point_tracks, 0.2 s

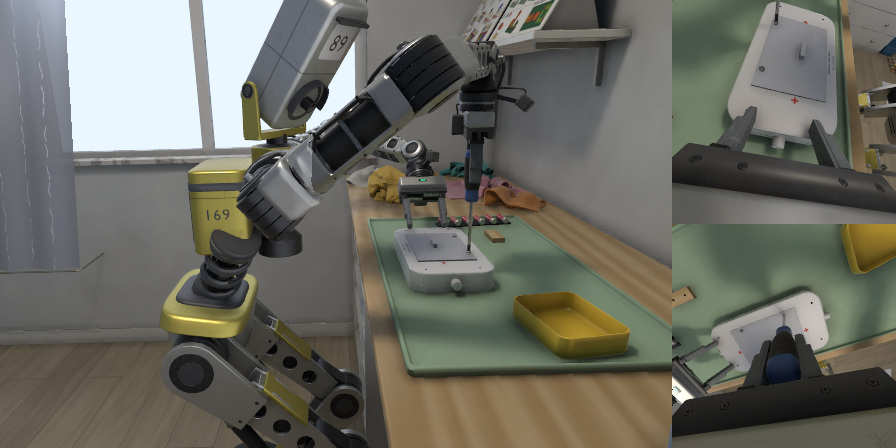R 261 -93 956, 3 96 27, -12 27 -95, 29. L 214 -5 1188, 3 84 -55, -100 3 -1, 70. Base. Camera 383, -2 -96 -27
0: (475.5, 109.3, 0.923)
1: (470.7, 171.7, 0.979)
2: (474.3, 176.4, 0.932)
10: (419.7, 180.8, 1.254)
11: (406.9, 221.6, 1.188)
12: (444.9, 220.5, 1.188)
base: (0.000, 0.000, 0.000)

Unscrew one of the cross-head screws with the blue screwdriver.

0: (476.5, 110.3, 0.925)
1: (469.5, 174.1, 0.966)
2: (476.2, 175.8, 0.948)
10: (419.6, 183.5, 1.255)
11: (406.5, 224.8, 1.190)
12: (444.5, 223.7, 1.191)
